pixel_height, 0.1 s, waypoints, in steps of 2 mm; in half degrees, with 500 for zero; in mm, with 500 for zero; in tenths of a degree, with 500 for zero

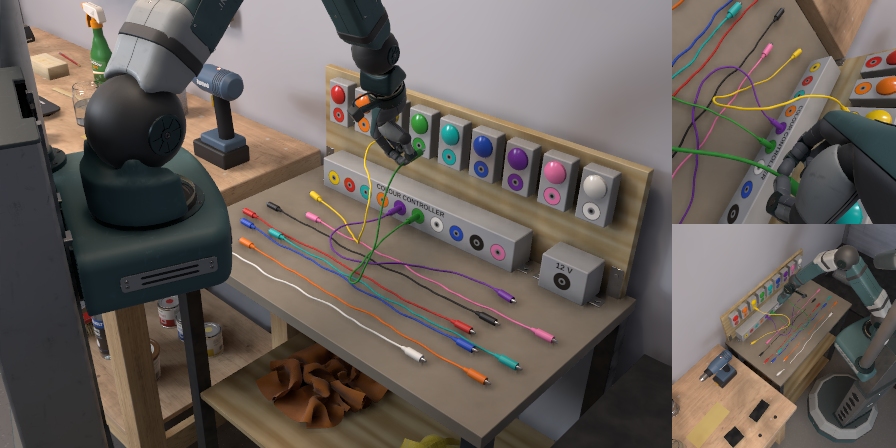R 129 606 1237, 55 80 -23, -31 46 83, 0, tips 17 38 106, 19 53 108, 7 45 63. Base. Camera 1656, 0 51 86, 100 1 0

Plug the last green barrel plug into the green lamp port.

R396149527494481500501t502509495i502490494m500500500 B500500500
